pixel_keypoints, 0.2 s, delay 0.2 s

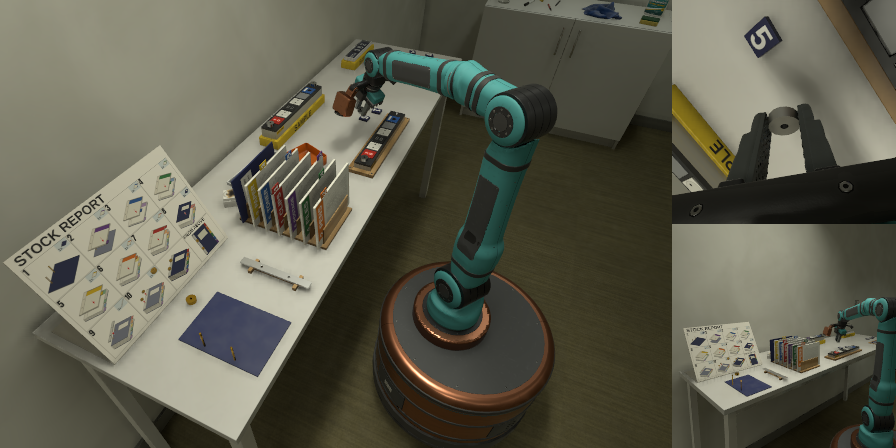R 91 -413 1550, -22 41 88, 58 78 -22, 25. Camera 873, 1 -72 -70

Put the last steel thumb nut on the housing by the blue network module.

R551273530541320511547321515
